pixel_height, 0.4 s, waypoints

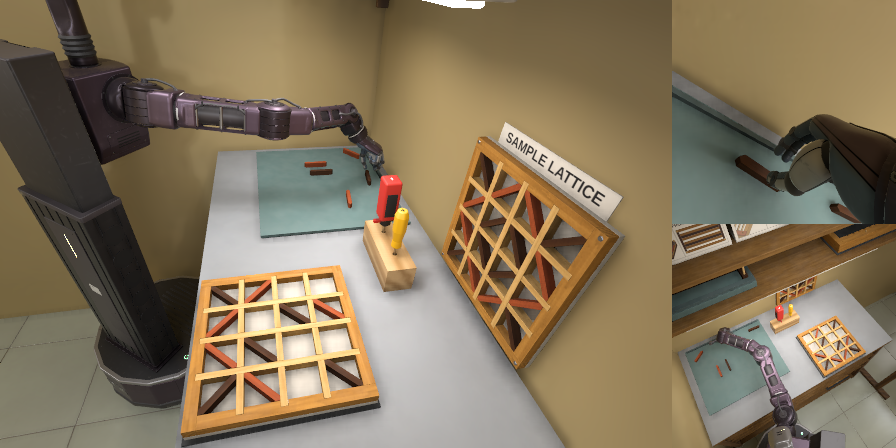R 145 549 1045, 0 100 0, 100 0 -2, 19, tips 13 24 105, 20 55 105, 6 55 105, -8 34 55, -18 32 50. Base. Camera 614, 3 61 79, 100 -5 0

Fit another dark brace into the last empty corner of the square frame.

R367176024500490500501t500500500i500500500m500500500r500500500l500501500
